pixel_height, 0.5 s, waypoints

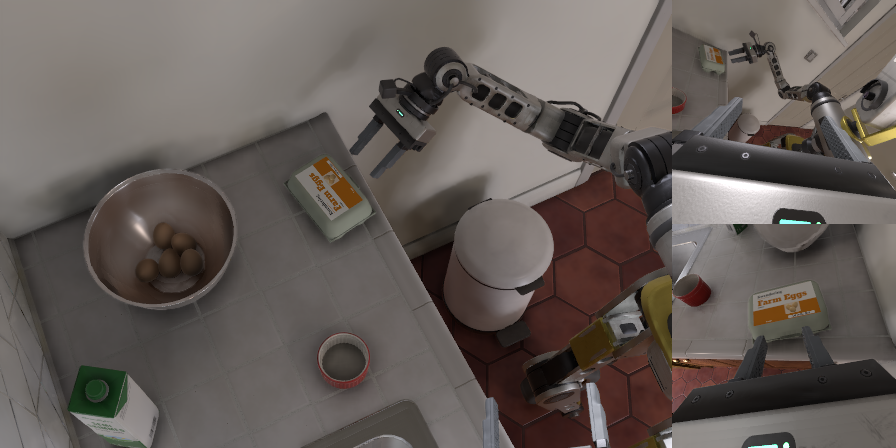R 26 1254 755, -64 61 -47, -59 0 81, 50. L 221 975 248, 9 27 96, 91 -42 3, 110. Camera 1345, -2 89 45, 100 2 0

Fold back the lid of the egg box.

R364165070500500500496
